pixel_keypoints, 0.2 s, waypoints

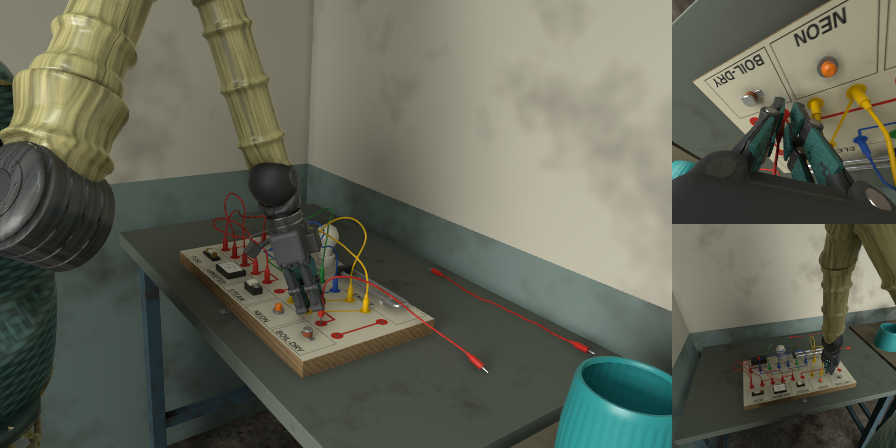R -49 141 1085, 25 93 28, 11 -31 94, 11. Base. Camera 566, 5 -94 -33

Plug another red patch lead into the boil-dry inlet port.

R455528502471622504474612500 B500500500
